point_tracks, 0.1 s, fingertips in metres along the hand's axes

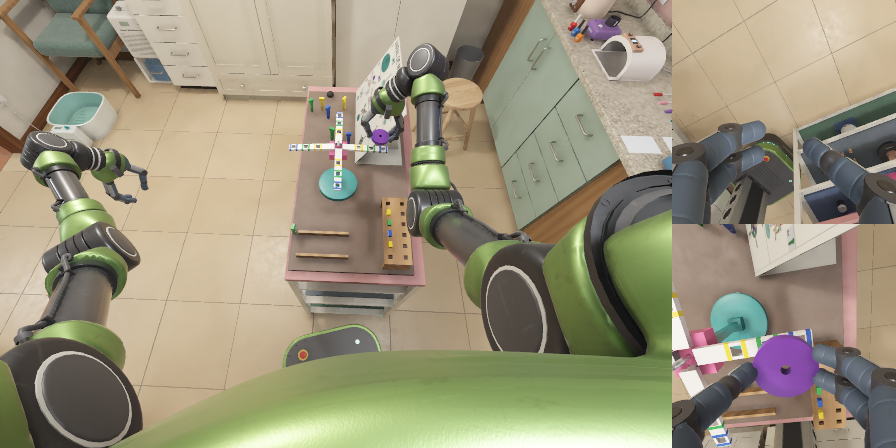R 135 -272 847, -3 44 90, 99 10 -1, 45, tips 0 -31 145, 12 31 147, -12 31 147. L -608 -98 854, 2 50 87, 56 -72 40, 31, tips 0 25 145, 12 -24 147, -12 -24 147. Base. Camera 934, 0 -44 -90
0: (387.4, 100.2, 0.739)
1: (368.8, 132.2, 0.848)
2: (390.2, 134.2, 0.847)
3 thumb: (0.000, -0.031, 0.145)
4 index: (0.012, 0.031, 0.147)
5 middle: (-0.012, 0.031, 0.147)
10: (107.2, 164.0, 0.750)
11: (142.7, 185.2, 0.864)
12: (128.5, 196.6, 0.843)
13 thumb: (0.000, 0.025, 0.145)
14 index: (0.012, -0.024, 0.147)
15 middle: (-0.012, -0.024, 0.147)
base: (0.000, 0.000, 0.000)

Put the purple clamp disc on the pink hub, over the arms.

0: (359.0, 97.9, 0.738)
1: (346.8, 130.8, 0.846)
2: (363.5, 131.8, 0.846)
3 thumb: (0.000, -0.015, 0.141)
4 index: (0.012, 0.018, 0.144)
5 middle: (-0.012, 0.017, 0.144)
10: (107.2, 164.1, 0.750)
11: (142.7, 185.3, 0.864)
12: (128.5, 196.6, 0.843)
13 thumb: (0.000, 0.024, 0.146)
14 index: (0.012, -0.023, 0.147)
15 middle: (-0.012, -0.023, 0.147)
